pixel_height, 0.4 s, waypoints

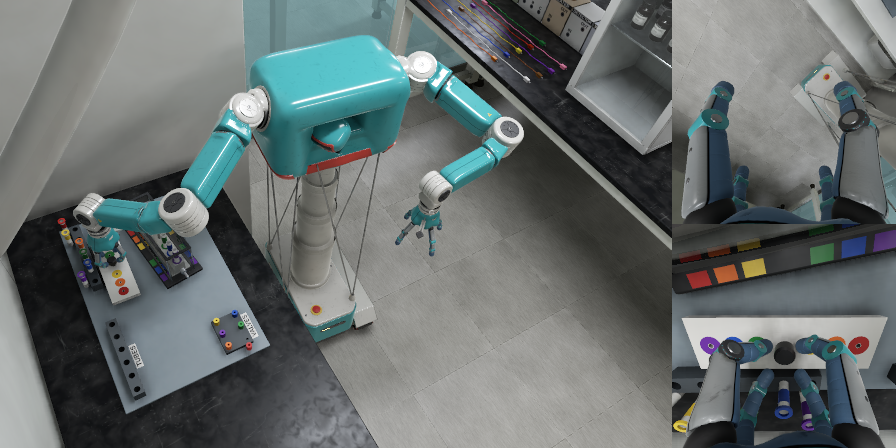R -529 1416 935, 0 100 0, -27 0 -96, 38, tips 0 -26 123, 26 0 123, 0 26 123, -26 0 123. L 373 1331 1014, 0 100 0, -90 0 -44, 126, tips 0 73 123, 73 0 123, 0 -73 123, -73 0 123. Base. Camera 1483, 7 79 61, 100 -9 0

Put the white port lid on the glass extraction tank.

R111259049500500500485t500509500i492500500m500492500r508500500 L418233152 B500500500
